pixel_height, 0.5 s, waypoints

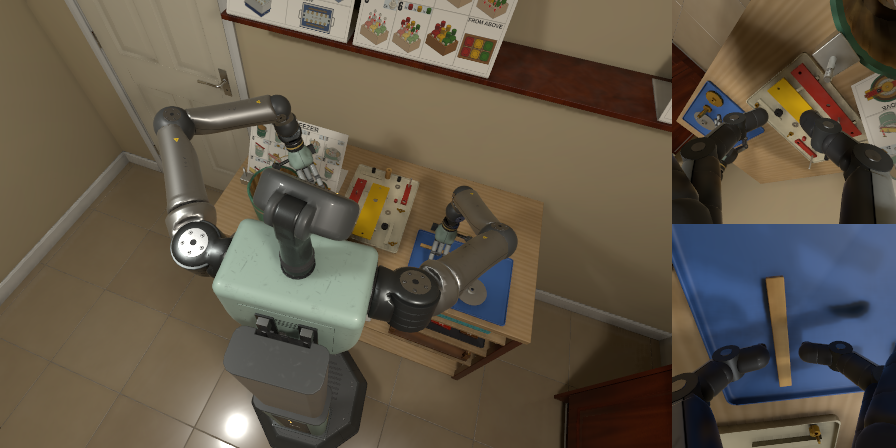R 444 1296 704, -3 100 -7, -33 -8 -94, 22, tips 0 -20 129, 23 99 133, 0 19 131, -23 103 129. L -58 1023 810, 31 93 -21, -31 31 90, 26, tips 0 23 145, 23 -102 129, 0 -21 146, -23 -103 129. Base. Camera 1327, 2 85 53, 100 -3 0

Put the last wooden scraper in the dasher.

R435250002500500500500t500500500i500504496m500500500r500500499 L310181304500500500501t500500500i500500500m500500500r500500500 B500500500
